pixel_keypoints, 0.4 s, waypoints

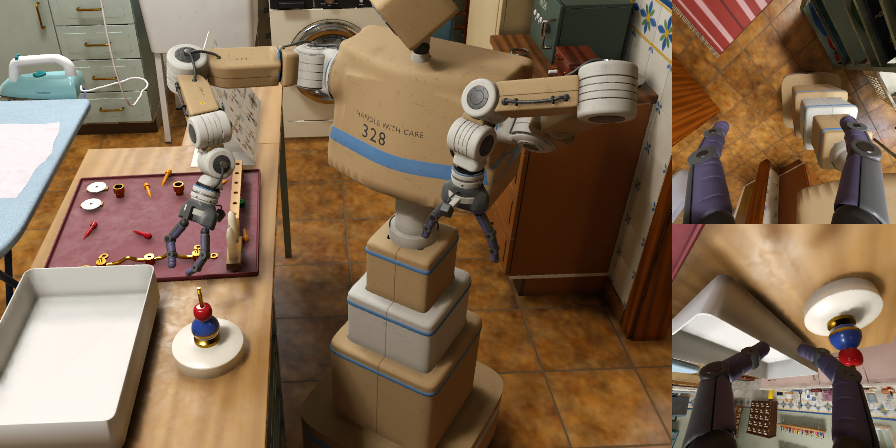R -332 90 1528, -33 94 5, 84 31 -45, 32, tips 0 -25 145, 0 24 146. L 245 39 1407, 1 81 58, -84 -31 45, 126, tips 0 75 146, 0 -74 147. Base. Camera 1894, -1 -81 -58

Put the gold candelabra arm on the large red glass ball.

R340457573317516590328534583t500499501i500501501 L628452500589511500656545500 B500500500
